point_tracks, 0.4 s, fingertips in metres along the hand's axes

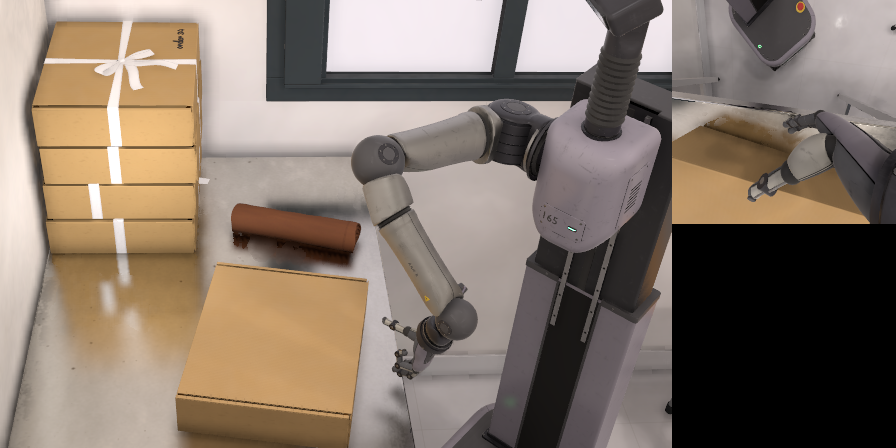R 105 220 1840, -73 -10 68, 25 88 40, 81, tips 13 -11 103, 20 89 104, 5 90 105, -9 33 56. Camera 1409, 5 -77 -63
0: (445.2, 356.3, 1.759)
1: (386.1, 320.5, 1.820)
2: (398.8, 366.5, 1.860)
3 thumb: (0.013, -0.011, 0.103)
4 index: (0.020, 0.089, 0.104)
5 middle: (0.005, 0.090, 0.105)
6 ring: (-0.009, 0.033, 0.056)

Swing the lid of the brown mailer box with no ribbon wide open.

0: (436.1, 356.6, 1.763)
1: (377.5, 320.9, 1.824)
2: (390.3, 366.8, 1.864)
3 thumb: (0.013, -0.009, 0.104)
4 index: (0.020, 0.087, 0.105)
5 middle: (0.005, 0.088, 0.105)
6 ring: (-0.009, 0.033, 0.055)
